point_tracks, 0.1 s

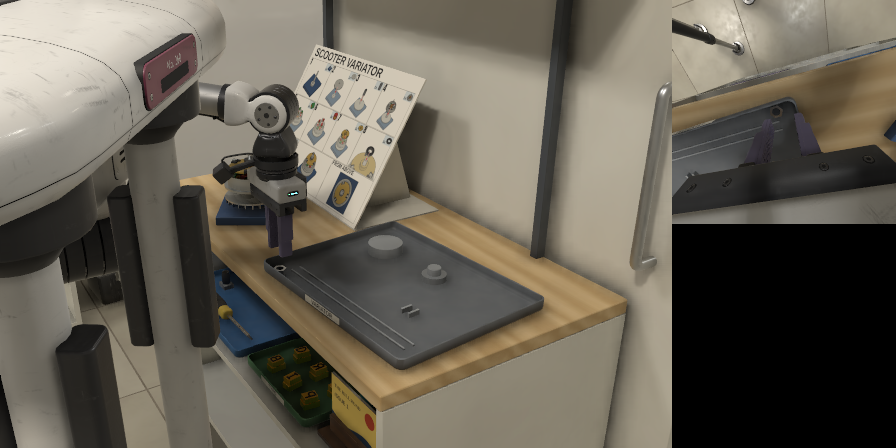R -91 33 1193, 1 92 40, -49 -34 80, 30. Base. Camera 558, -1 -92 -40
0: (275.6, 173.4, 1.145)
1: (285.8, 248.9, 1.173)
2: (272.5, 237.7, 1.213)
base: (0.000, 0.000, 0.000)

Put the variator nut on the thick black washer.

0: (277.1, 178.6, 1.139)
1: (288.7, 254.0, 1.168)
2: (272.7, 243.3, 1.206)
